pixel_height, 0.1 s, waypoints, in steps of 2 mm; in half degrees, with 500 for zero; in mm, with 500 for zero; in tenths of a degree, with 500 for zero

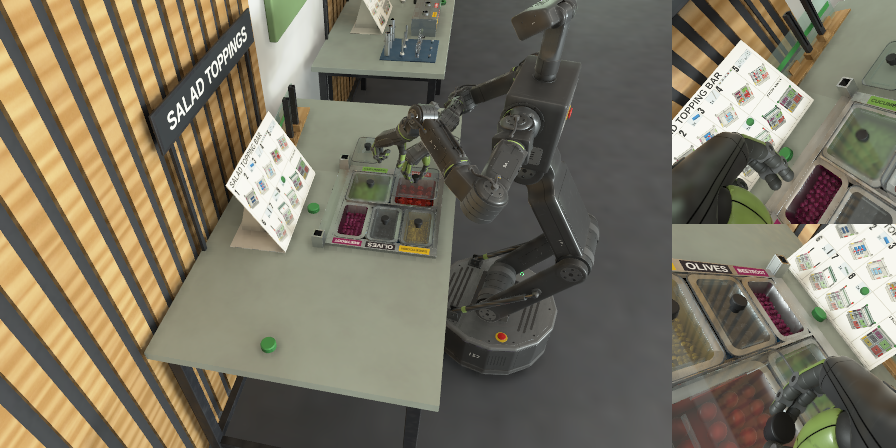R 225 1105 1401, -1 100 -2, -96 -2 -30, 20, tips 15 29 124, 24 64 125, 6 65 126, -10 43 56, -22 42 51. L 118 917 1246, -1 100 0, 81 0 -59, 46, tips 15 -17 124, 24 -78 126, 6 -78 125, -10 -40 66, -22 -39 60. Base. Camera 2019, -3 68 73, 100 5 0

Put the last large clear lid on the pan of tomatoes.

R415182447496500505485t502517494i499491497m500492497r500500500l501499501 L389160550500501500501t501500500m500500500r500499499l501500500 B500500500
